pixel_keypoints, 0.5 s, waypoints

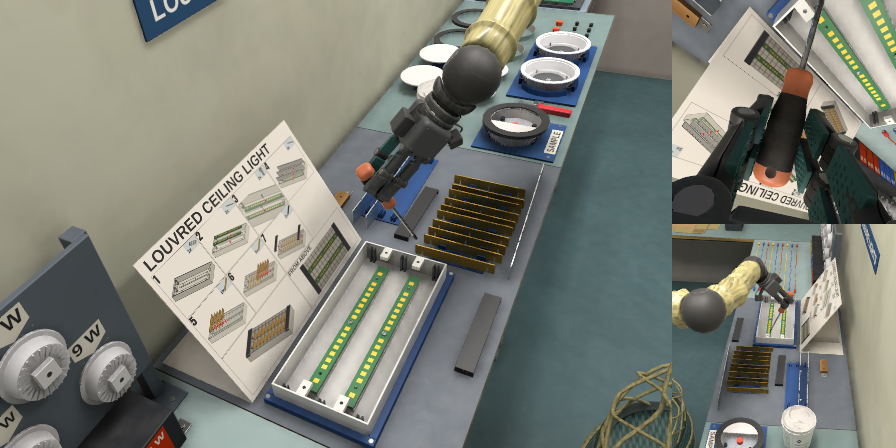R 75 -75 962, -56 65 52, 8 66 -75, 32. Camera 812, -8 -75 -66

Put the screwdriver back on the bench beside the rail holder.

R550308635535390620540398647
